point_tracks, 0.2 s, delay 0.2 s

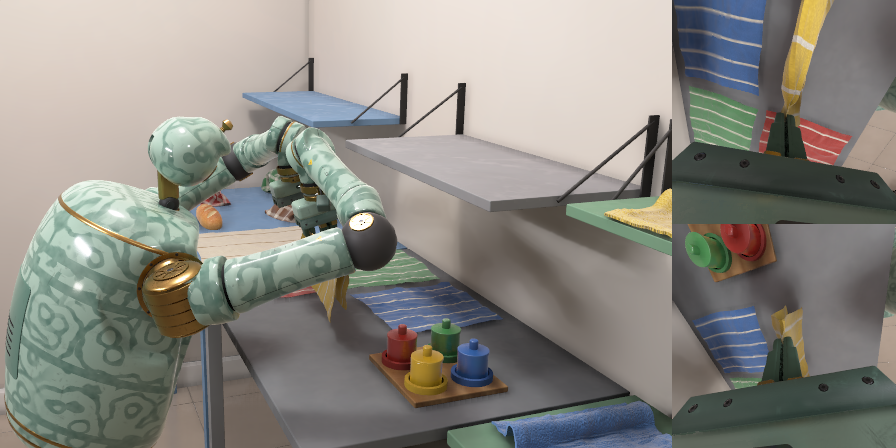R -3 57 1506, 21 92 34, -92 30 -25, 2. L -59 13 1667, 22 92 32, -92 30 -24, 2. Base. Camera 1408, 1 -97 -26
0: (320.0, 195.3, 1.466)
1: (338.4, 250.5, 1.509)
2: (328.2, 253.9, 1.503)
10: (294.7, 176.7, 1.628)
11: (302.9, 230.3, 1.664)
12: (312.3, 227.2, 1.669)
base: (0.000, 0.000, 0.000)

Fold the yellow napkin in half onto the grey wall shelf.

0: (320.8, 194.3, 1.466)
1: (339.7, 249.2, 1.509)
2: (330.3, 252.6, 1.504)
10: (294.7, 176.2, 1.627)
11: (304.3, 229.4, 1.665)
12: (312.8, 226.4, 1.669)
